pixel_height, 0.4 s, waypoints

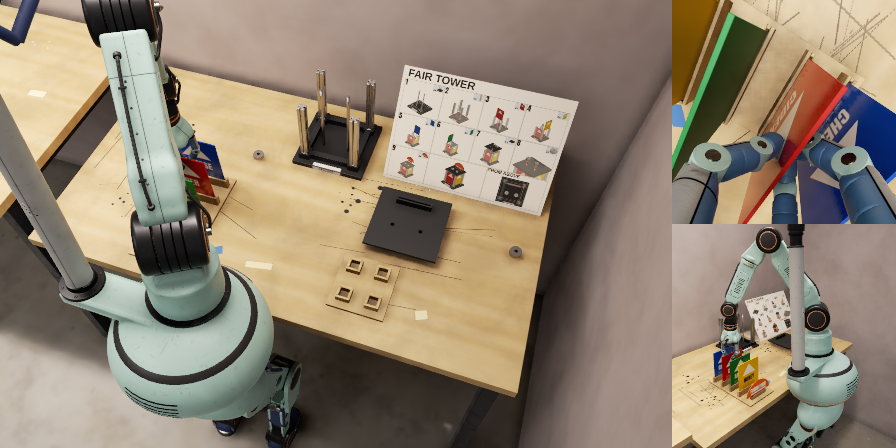R -399 1103 950, 0 100 0, 33 0 94, 0, tips 0 -9 146, 5 4 146, -6 4 145. Base. Camera 1252, -2 82 57, 100 2 0

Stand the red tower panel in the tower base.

R184128265500500500545t500532475i465478461m534479463
